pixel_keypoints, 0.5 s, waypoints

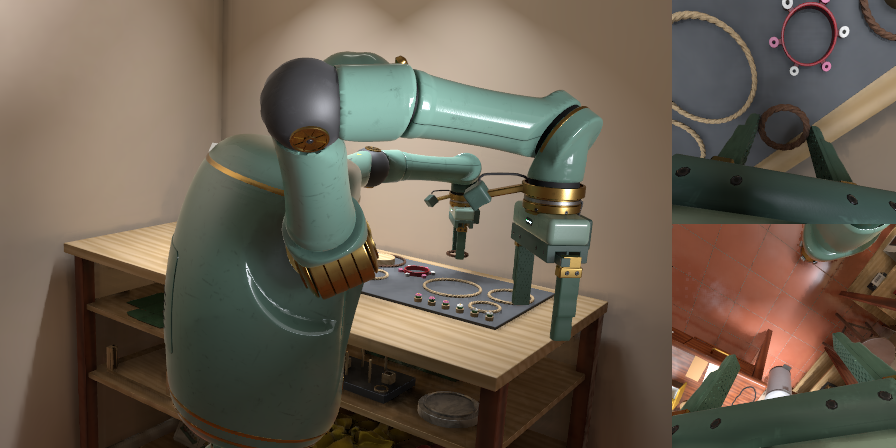R 238 101 902, -5 97 22, -13 -23 97, 110. L 313 70 1982, -5 97 23, 2 -23 97, 57. Base. Camera 565, 5 -97 -22

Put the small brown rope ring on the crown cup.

R712478500 L603462457597528456600538459 B500500500
